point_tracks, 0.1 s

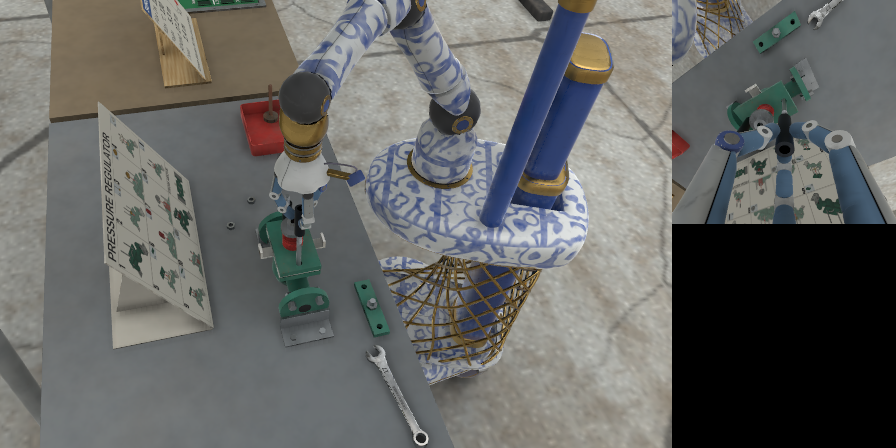R -62 -18 1060, -7 66 75, -69 51 -51, 15, tips 0 -14 147, 14 8 147, -14 8 147. Base. Camera 1063, 7 -65 -76
0: (301.5, 163.1, 0.970)
1: (306.9, 208.0, 1.069)
2: (292.7, 218.0, 1.051)
3: (0.000, -0.014, 0.147)
4: (0.014, 0.008, 0.147)
5: (-0.014, 0.008, 0.147)
base: (0.000, 0.000, 0.000)

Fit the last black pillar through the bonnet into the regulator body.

0: (300.8, 164.9, 0.973)
1: (303.3, 211.6, 1.068)
2: (295.1, 217.4, 1.058)
3: (0.000, -0.008, 0.144)
4: (0.007, 0.004, 0.143)
5: (-0.005, 0.003, 0.143)
